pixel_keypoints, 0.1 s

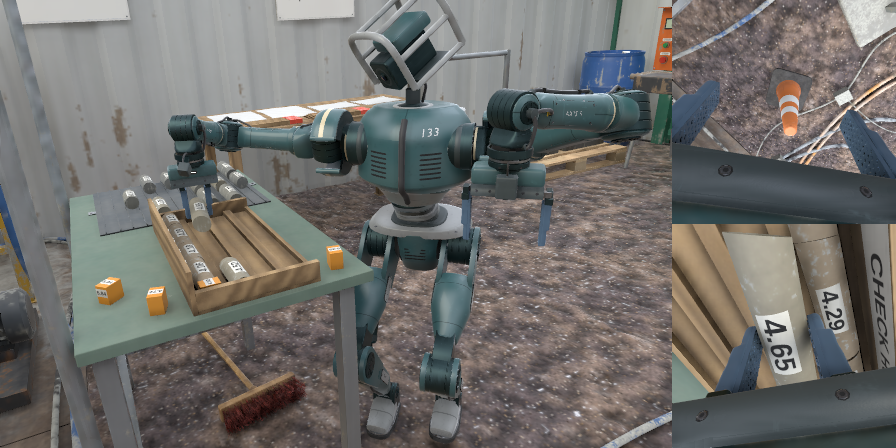R -341 -31 1252, 5 92 38, -94 17 -29, 42. L 284 18 853, 5 93 37, 94 8 -34, 110. Base. Camera 507, -5 -93 -37

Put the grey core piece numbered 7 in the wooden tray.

R355409500374476499352481501 L670412500 B506524547
